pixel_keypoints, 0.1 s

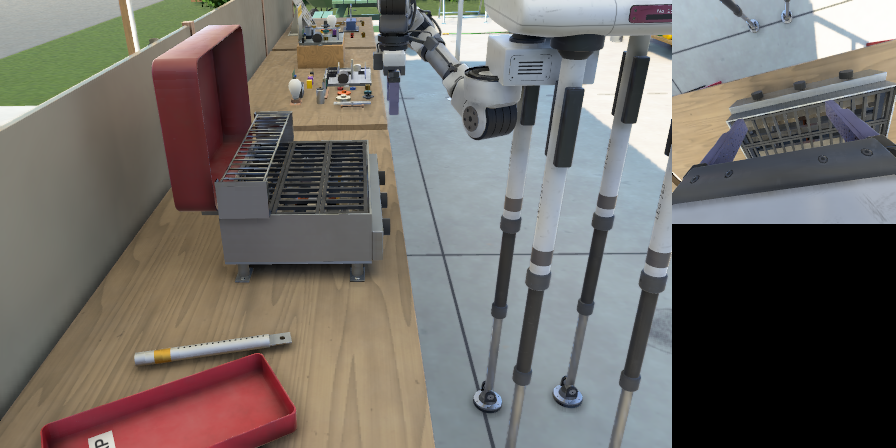R 131 -283 1331, 3 89 45, -4 46 -89, 110. Base. Camera 674, -3 -89 -45

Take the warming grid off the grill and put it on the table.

R553239500553307500553330500 B500500500
